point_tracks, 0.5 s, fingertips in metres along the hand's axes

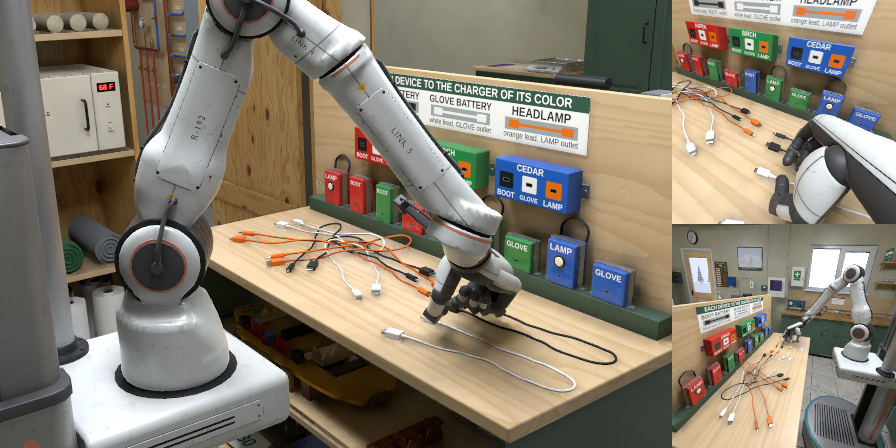R 188 150 1324, -27 76 59, 72 -25 65, 7, tips 25 45 153, 25 86 155, 9 61 103, -14 57 92, -30 56 83. Base. Camera 570, -2 -95 -30
0: (473.5, 259.7, 1.254)
1: (441.7, 314.9, 1.315)
2: (452.0, 309.6, 1.333)
3 thumb: (0.025, 0.045, 0.153)
4 index: (0.025, 0.086, 0.155)
5 middle: (0.009, 0.061, 0.103)
6 ring: (-0.014, 0.057, 0.092)
7 little: (-0.030, 0.056, 0.083)
base: (0.000, 0.000, 0.000)

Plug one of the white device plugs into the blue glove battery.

0: (467.9, 260.9, 1.264)
1: (435.2, 316.4, 1.323)
2: (447.7, 309.8, 1.345)
3 thumb: (0.025, 0.042, 0.154)
4 index: (0.024, 0.092, 0.156)
5 middle: (0.009, 0.062, 0.105)
6 ring: (-0.014, 0.057, 0.094)
7 little: (-0.030, 0.056, 0.084)
